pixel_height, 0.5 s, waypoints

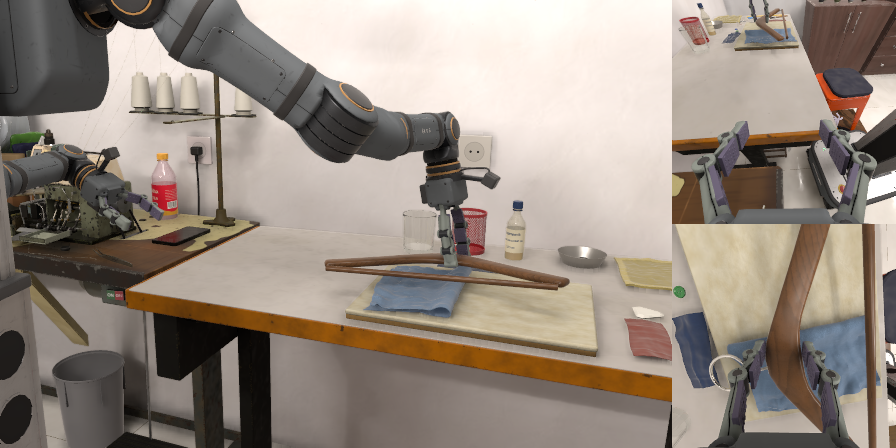R 229 321 1083, 19 98 -12, -55 0 -83, 49. L -406 302 1248, 81 47 -36, -41 0 -91, 90. Camera 408, 0 24 97, 100 -1 0

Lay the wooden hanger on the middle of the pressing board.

R487271060502499503490
